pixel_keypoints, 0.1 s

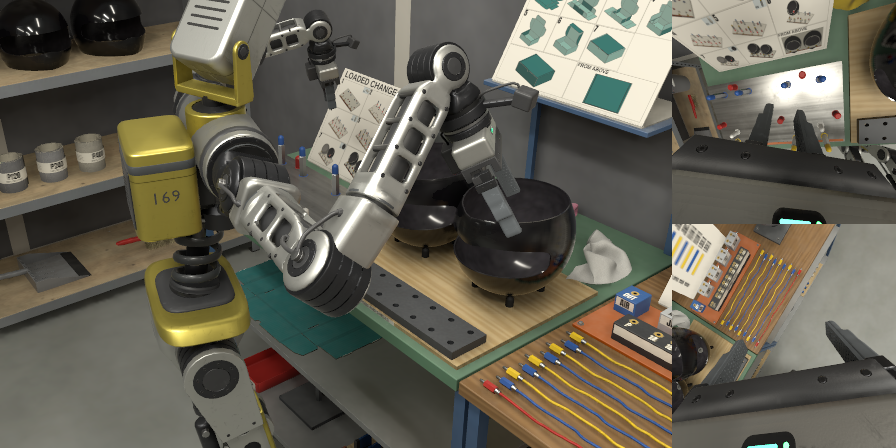R 231 -25 1040, 50 80 32, -19 46 -87, 110. L -15 -314 1981, 13 73 68, 24 64 -73, 30. Base. Camera 954, -2 -88 -47

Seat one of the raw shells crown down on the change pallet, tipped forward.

R632358500 L506258486513327487510310488 B500500500
